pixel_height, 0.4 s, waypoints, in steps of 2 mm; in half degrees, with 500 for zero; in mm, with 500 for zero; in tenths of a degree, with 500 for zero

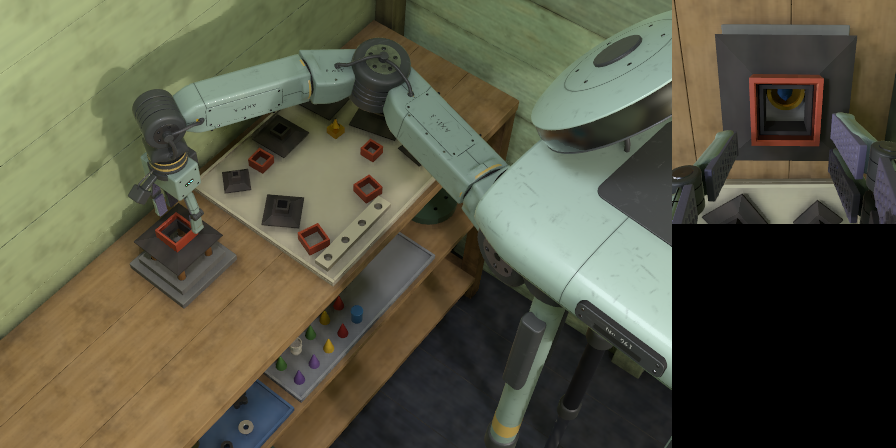R -280 1356 1002, 0 100 0, -77 0 64, 63. Base. Camera 2247, -1 81 58, 100 1 0

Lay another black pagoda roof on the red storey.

R245169443500491500493 B500500500
